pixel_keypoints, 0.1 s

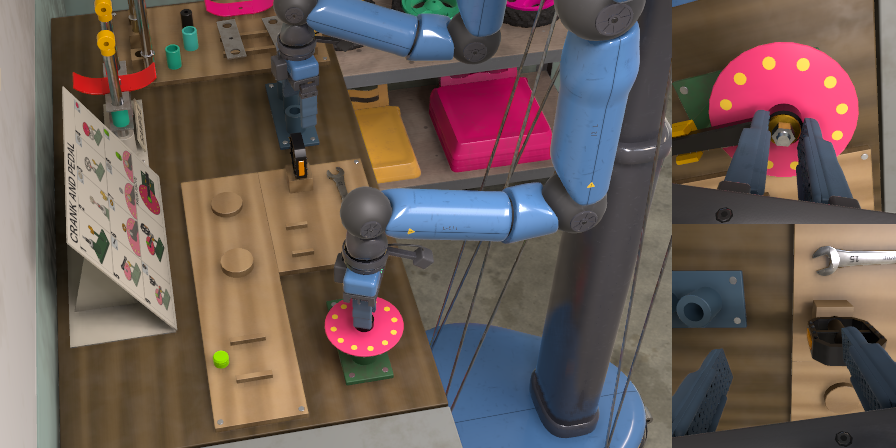R -68 -222 2090, 1 71 71, 36 65 -66, 88. L 46 141 1777, 1 71 71, -22 69 -69, 25. Base. Camera 2295, -1 -71 -71

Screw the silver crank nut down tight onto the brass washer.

R460243500 L528554500531647500523615500 B500500500
